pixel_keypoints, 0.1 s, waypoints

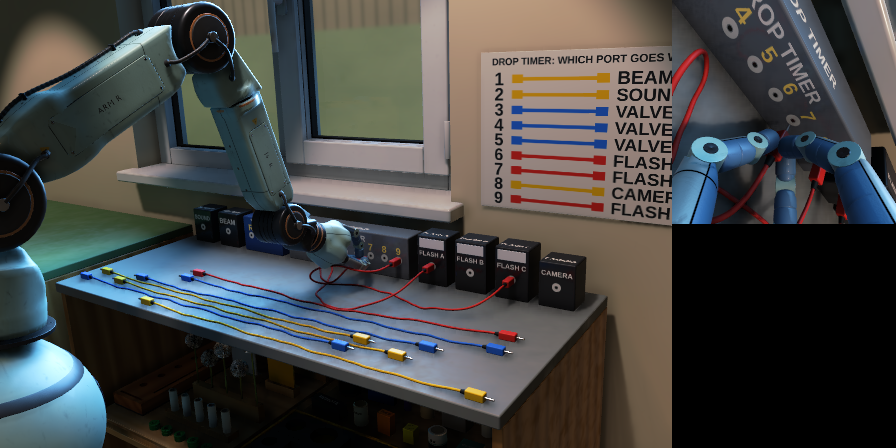R 46 66 1383, 58 27 77, 80 -36 -48, 4, tips 0 -13 145, 3 1 142, -11 8 146. Base. Camera 484, -6 -96 -27

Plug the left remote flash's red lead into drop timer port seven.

R488523503519548501526543503t500510495i494497496m514490491 B500500500
